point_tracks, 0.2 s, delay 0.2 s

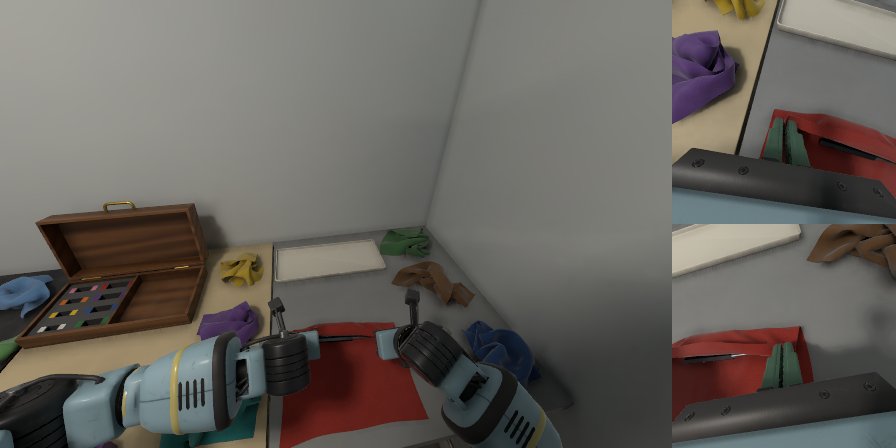R 126 260 593, -11 28 95, 99 -9 14, 2. L -101 268 586, -12 26 96, 99 -8 14, 6. Base. Head -7 34. Camera 1401, 0 -82 -57
0: (407.8, 341.6, 0.478)
1: (383.7, 333.4, 0.591)
2: (392.5, 332.0, 0.595)
10: (288.8, 348.8, 0.471)
11: (297.3, 336.6, 0.588)
12: (286.1, 338.3, 0.584)
base: (0.000, 0.000, 0.000)
head: (-0.123, 0.601)

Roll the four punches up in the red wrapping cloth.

0: (408.6, 352.8, 0.478)
1: (383.5, 338.6, 0.593)
2: (392.8, 337.1, 0.597)
10: (289.9, 357.8, 0.472)
11: (297.7, 340.3, 0.590)
12: (286.8, 341.9, 0.587)
